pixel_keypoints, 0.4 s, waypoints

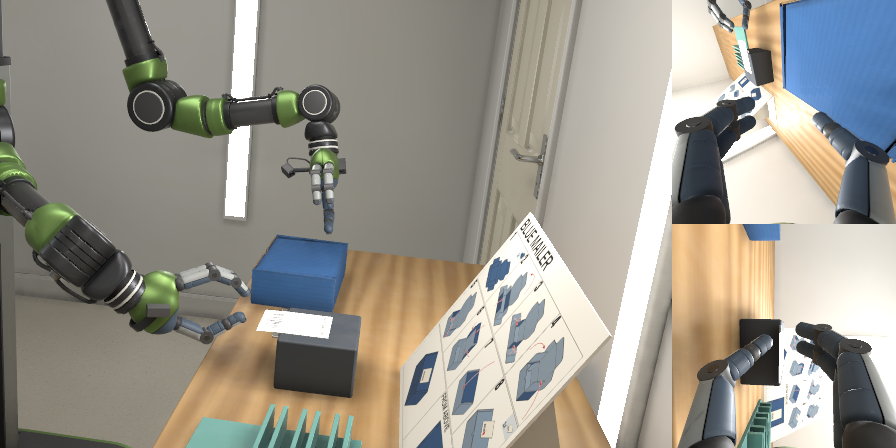R -146 116 1088, 94 5 35, 11 -98 -17, 26, tips 0 -22 145, 12 21 147, -12 21 147. L -19 -23 1386, 3 75 -66, 11 66 75, 63, tips 0 41 145, 12 -39 147, -12 -39 147. Base. Camera 503, 9 -96 -27

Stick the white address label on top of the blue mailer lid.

R307632486393659472395610466t500499500i500500500m500500500 L492412503495501502489452500t500500500i500500500m500500500 B500500500
